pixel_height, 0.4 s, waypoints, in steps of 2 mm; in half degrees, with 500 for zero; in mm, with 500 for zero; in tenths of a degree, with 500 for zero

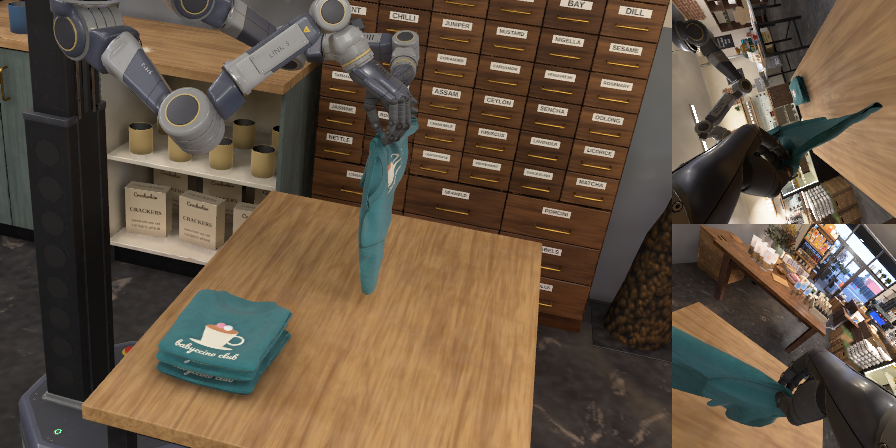R 131 478 1353, 2 100 0, 97 -2 -25, 2, tips 16 42 121, 20 59 125, 4 59 124, -13 55 122, -28 56 109. L 221 555 1695, 51 45 -73, 82 0 57, 0, tips 17 -44 122, 22 -59 126, 4 -53 123, -12 -52 122, -27 -53 109. Base. Camera 1642, 4 44 90, 100 -9 0

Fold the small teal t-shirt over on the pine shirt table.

R387134582500500501498t501513495i500489496m501496499r500500500l500501500 L413118543500500500500t501486493i498514495m501501499r500500500l500499500 B500499500
